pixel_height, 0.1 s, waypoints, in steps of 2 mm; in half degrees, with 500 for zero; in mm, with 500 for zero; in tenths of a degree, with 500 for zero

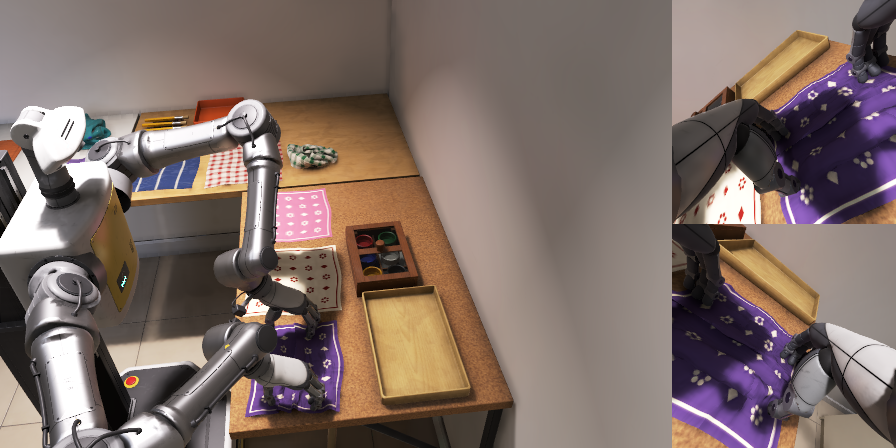R -131 1007 672, -4 100 0, 100 4 9, 69, tips 12 8 134, 25 94 136, 6 91 135, -11 95 132. L -142 1007 848, -4 100 0, -100 -4 -9, 68, tips 12 -7 134, 25 -92 136, 7 -91 135, -11 -95 131. Base. Camera 1805, -2 63 78, 100 4 0

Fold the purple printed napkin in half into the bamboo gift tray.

R295396398500500500504t500500500i500501499m501509501r500500500 L294332397500500499507t500500500i501495500m499491500r500500500 B500499501
